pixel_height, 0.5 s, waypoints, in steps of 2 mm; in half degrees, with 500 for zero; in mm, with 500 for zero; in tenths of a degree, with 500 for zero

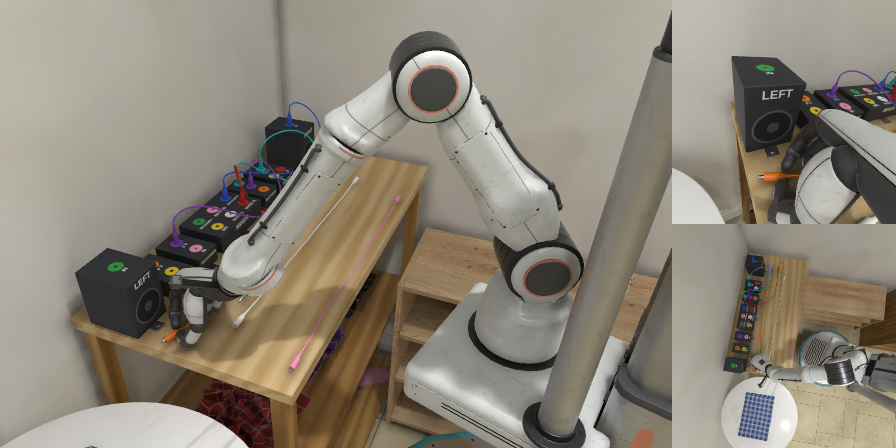R -308 782 792, -38 91 -18, -45 -1 89, 6, tips 24 45 154, 26 83 156, 9 64 89, -14 61 79, -32 59 72. Base. Camera 1620, 0 55 84, 100 -1 0

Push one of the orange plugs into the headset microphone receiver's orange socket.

R174334418500500500501t500500502i500499500m500499501r499500500l501500500 B500500500
